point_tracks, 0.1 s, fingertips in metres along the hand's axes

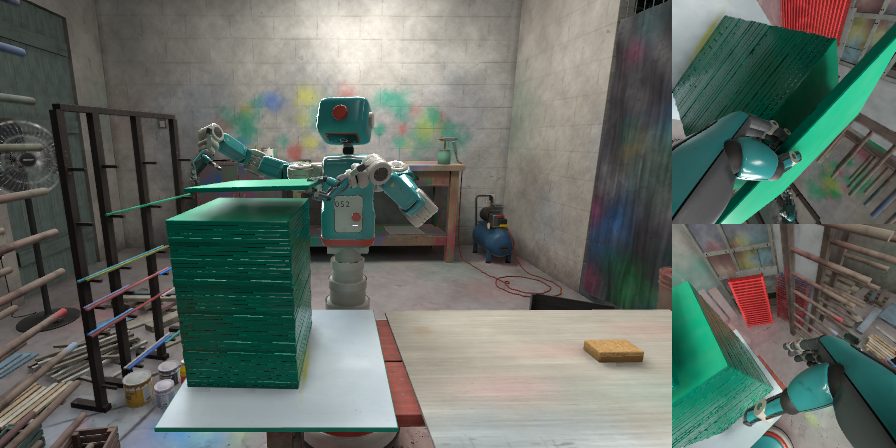R -373 -143 1116, 59 71 -39, -81 49 -32, 63, tips 10 -8 81, 14 69 82, 3 70 83, -8 70 80, -19 69 68. L -60 -92 877, -94 -27 -20, 29 -95 -8, 5, tips 9 -24 82, 14 -39 83, 3 -40 83, -9 -38 79, -19 -35 72. Camera 549, 0 -98 -22
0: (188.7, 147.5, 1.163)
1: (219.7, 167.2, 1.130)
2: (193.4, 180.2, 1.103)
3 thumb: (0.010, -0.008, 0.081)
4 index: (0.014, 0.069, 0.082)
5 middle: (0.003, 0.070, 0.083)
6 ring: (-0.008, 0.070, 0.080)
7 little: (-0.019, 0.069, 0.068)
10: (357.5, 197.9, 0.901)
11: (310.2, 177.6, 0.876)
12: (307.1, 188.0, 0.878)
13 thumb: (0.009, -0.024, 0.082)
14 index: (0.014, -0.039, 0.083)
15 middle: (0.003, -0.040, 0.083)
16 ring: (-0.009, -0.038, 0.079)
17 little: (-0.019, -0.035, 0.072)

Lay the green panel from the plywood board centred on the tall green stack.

0: (188.7, 147.5, 1.163)
1: (219.8, 167.2, 1.130)
2: (193.5, 180.2, 1.103)
10: (355.4, 198.5, 0.901)
11: (308.0, 178.6, 0.876)
12: (305.4, 187.0, 0.878)
13 thumb: (0.014, -0.057, 0.058)
14 index: (0.012, -0.017, 0.071)
15 middle: (0.003, -0.029, 0.078)
16 ring: (-0.008, -0.033, 0.077)
17 little: (-0.017, -0.032, 0.071)
